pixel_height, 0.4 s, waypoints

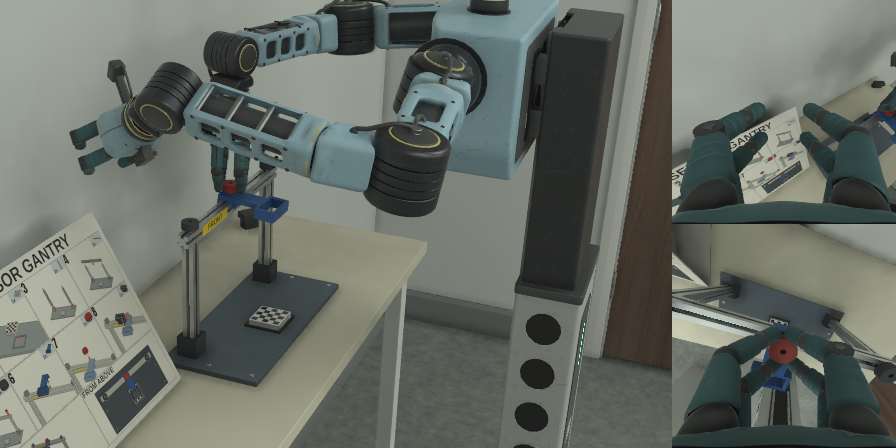R -147 667 1681, 0 100 0, 4 0 100, 3, tips 20 -10 129, 19 9 130, -19 9 130, -19 -10 130. L -301 523 1414, -52 57 64, 78 0 63, 38, tips 18 27 131, 19 -27 131, -19 -27 131, -19 27 131. Base. Camera 924, 2 40 92, 100 -4 0

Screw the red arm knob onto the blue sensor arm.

R230180260500478500511t500493501i500508500m500508500r500492500 L103151401499500500500i500500501m500502499r500500500 B500500500
